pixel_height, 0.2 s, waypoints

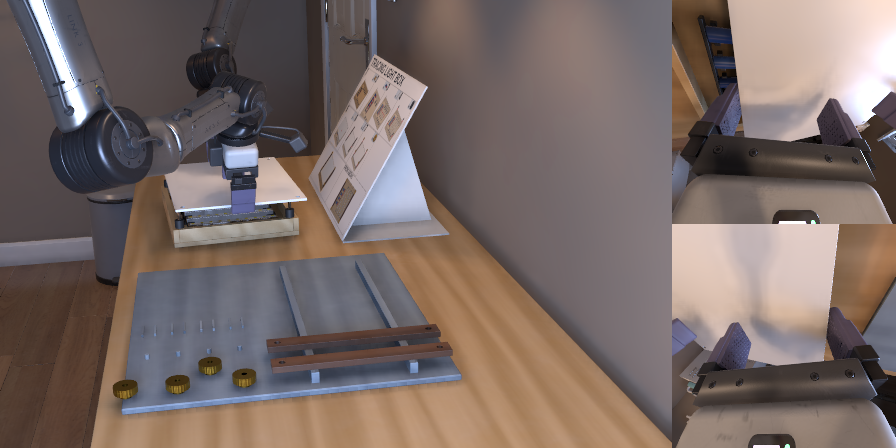R -177 417 1483, -8 94 32, 23 33 -92, 94. L -231 416 1689, 8 94 -32, 24 -33 -91, 94. Base. Camera 521, -1 31 95, 100 3 0

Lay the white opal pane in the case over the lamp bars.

R235183106501501500500 L218156106499500500500 B500501500
